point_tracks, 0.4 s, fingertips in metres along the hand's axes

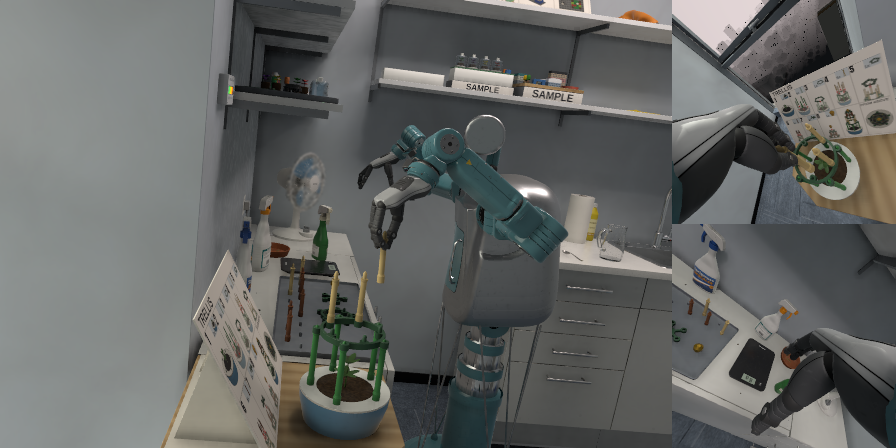R 148 -131 2009, -12 97 20, -99 -14 6, 96, tips 15 -12 123, 21 106 124, 4 106 125. L 95 36 1089, -14 97 22, 78 -3 63, 3, tips 15 -38 125, 22 -56 126, 4 -55 124. Base. Camera 607, 12 -97 -20
0: (380.3, 154.0, 1.985)
1: (391.6, 189.1, 2.006)
2: (359.9, 184.8, 2.013)
3 thumb: (0.015, -0.012, 0.123)
4 index: (0.021, 0.106, 0.124)
5 middle: (0.004, 0.106, 0.125)
10: (393.2, 181.3, 1.063)
11: (387.3, 240.9, 1.097)
12: (379.0, 241.5, 1.082)
13 thumb: (0.015, -0.038, 0.125)
14 index: (0.022, -0.056, 0.126)
15 middle: (0.004, -0.055, 0.124)
base: (0.000, 0.000, 0.000)

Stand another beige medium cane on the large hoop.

0: (380.3, 154.0, 1.985)
1: (391.7, 189.0, 2.005)
2: (359.9, 184.8, 2.012)
10: (396.2, 216.8, 1.040)
11: (389.5, 276.8, 1.072)
12: (382.4, 277.8, 1.058)
13 thumb: (0.014, -0.048, 0.122)
14 index: (0.021, -0.052, 0.124)
15 middle: (0.004, -0.050, 0.121)
